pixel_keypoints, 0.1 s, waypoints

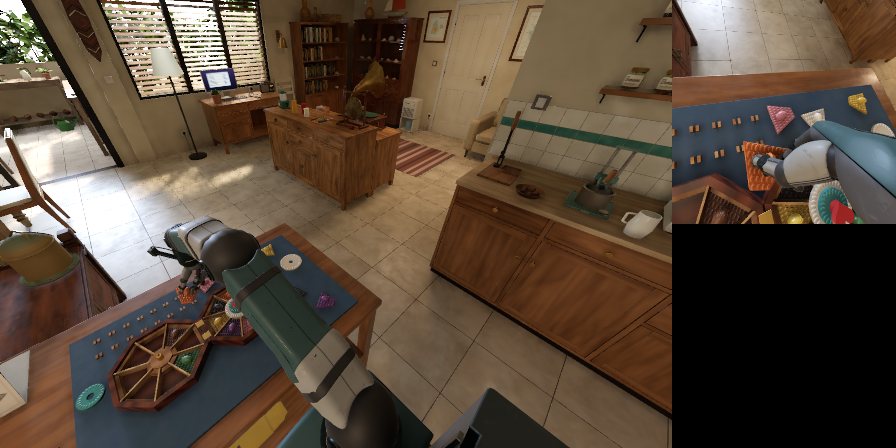R -478 228 826, -19 98 9, 11 -6 99, 0, tips 50 40 120, 20 49 122, 5 40 64. Base. Camera 1650, 0 -79 -61

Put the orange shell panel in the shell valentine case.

R338567445336624443339620445t496502501i500499499m500499500 B500500500
